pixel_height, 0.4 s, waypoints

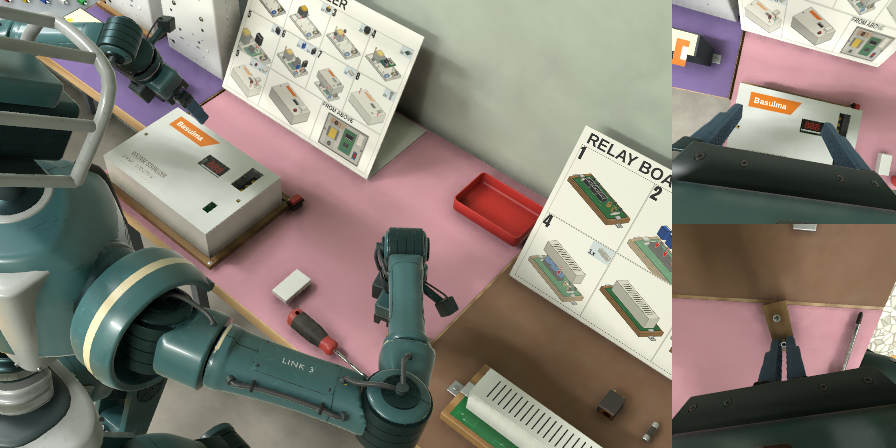R 104 1185 789, 1 100 -1, -44 0 -90, 8. L -288 1031 1181, 30 90 31, 74 -1 -67, 110. Base. Camera 1214, 0 76 65, 100 0 0

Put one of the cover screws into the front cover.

R395293112501482500492 B500500500
